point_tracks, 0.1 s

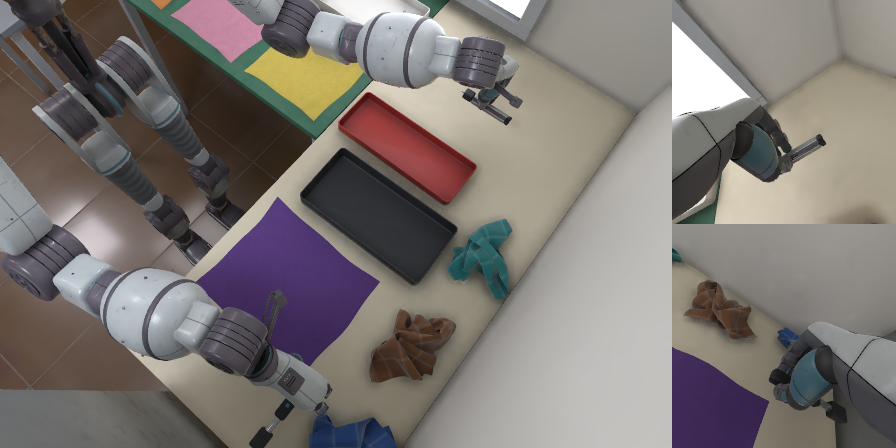R -58 312 916, -1 33 94, 77 60 -21, 18, tips 22 38 153, 30 76 154, 6 77 154. L 360 -299 1114, 0 35 94, -63 73 -27, 5, tips 22 -45 152, 30 -70 154, 5 -70 154. Base. Camera 1047, 0 -34 -94
0: (301.7, 380.3, 0.803)
1: (298.1, 374.8, 0.920)
2: (312.8, 387.9, 0.912)
3: (0.022, 0.038, 0.153)
4: (0.030, 0.076, 0.154)
5: (0.006, 0.077, 0.154)
10: (501.9, 65.0, 1.001)
11: (482.3, 101.8, 1.110)
12: (487.9, 95.0, 1.117)
13: (0.022, -0.045, 0.152)
14: (0.030, -0.070, 0.154)
15: (0.005, -0.070, 0.154)
base: (0.000, 0.000, 0.000)

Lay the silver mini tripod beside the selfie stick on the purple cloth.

0: (301.8, 380.2, 0.803)
1: (300.9, 377.3, 0.918)
2: (309.8, 385.2, 0.913)
3: (0.024, 0.061, 0.145)
4: (0.029, 0.060, 0.148)
5: (0.006, 0.068, 0.151)
10: (500.7, 65.8, 1.002)
11: (481.7, 101.8, 1.111)
12: (486.2, 96.3, 1.117)
13: (0.024, -0.062, 0.146)
14: (0.029, -0.059, 0.150)
15: (0.006, -0.063, 0.151)
